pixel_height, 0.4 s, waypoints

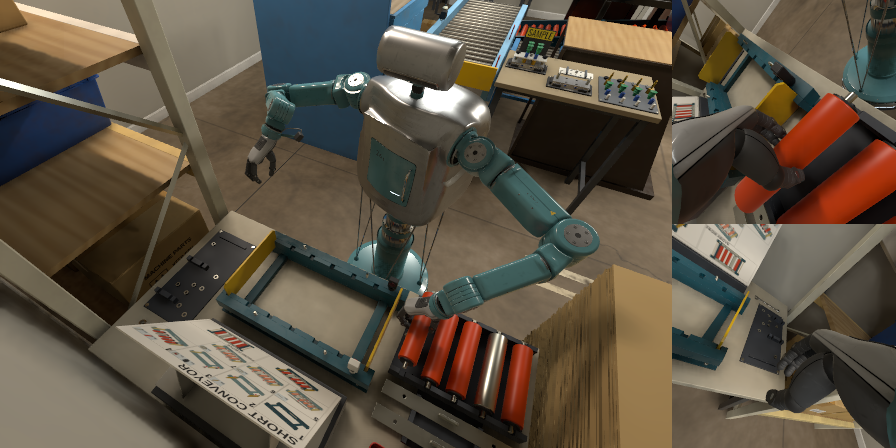R -229 706 815, 0 100 1, -77 1 -64, 34, tips 15 23 124, 21 71 125, 4 72 125. L 243 853 366, 18 96 -20, 85 -26 -46, 43, tips 15 -18 125, 22 -76 125, 4 -77 125. Base. Camera 941, 1 76 65, 100 -1 0

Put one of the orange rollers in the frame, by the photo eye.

R264175235500500500501t500499500m500500500 L412311156503501505485t504458485i498529491m500517495 B500500500
